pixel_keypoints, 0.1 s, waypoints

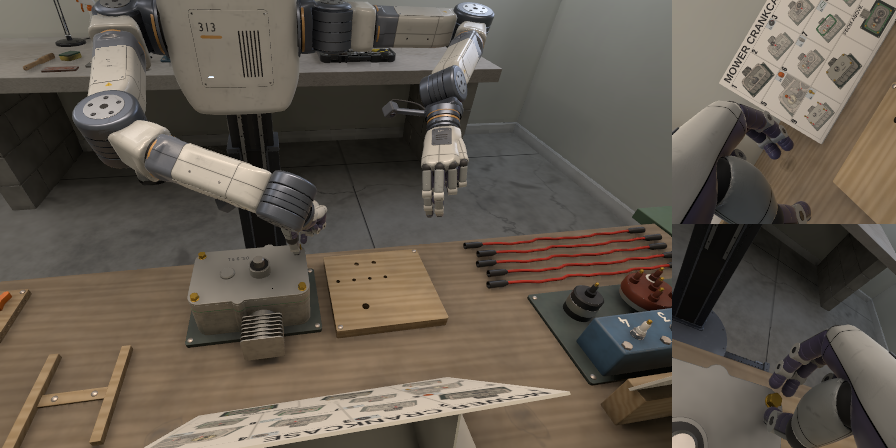R -77 39 716, -2 73 68, 11 -68 73, 17, tips 15 31 124, 24 63 125, 7 63 125, -10 40 66, -21 39 59. L 186 -39 666, 12 92 37, 28 -39 88, 50, tips 15 -15 124, 24 -79 126, 6 -79 125, -10 -40 66, -21 -39 60. Base. Camera 604, 3 -77 -63

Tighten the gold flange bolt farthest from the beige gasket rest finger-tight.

R458463505460540506462524500t500500501i500500500r500500500l500500500 L595372499598458503597479496t500500500i500500500m500499500r500500499l500500500 B500500500
